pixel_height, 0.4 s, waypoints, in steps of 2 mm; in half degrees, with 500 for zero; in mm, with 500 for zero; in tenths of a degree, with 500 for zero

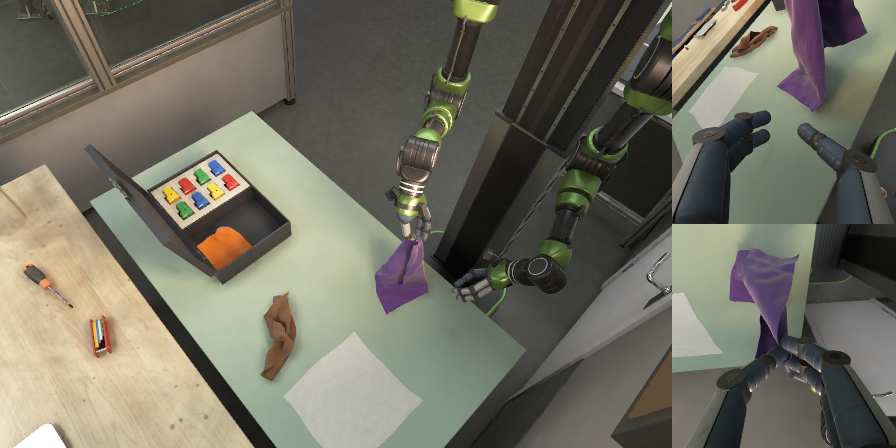R 248 993 625, 32 92 -22, 68 -6 73, 0, tips 0 -4 146, 12 5 148, -12 6 148. L 379 1122 537, -81 58 -10, 24 48 84, 29, tips 0 24 145, 12 -23 147, -12 -23 147. Base. Camera 2084, 2 83 55, 100 -3 0

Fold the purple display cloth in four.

R415233563498498504500t500508496i500493497m500493497 L461289483522489509499t500500500i500500500m500500500 B500500500
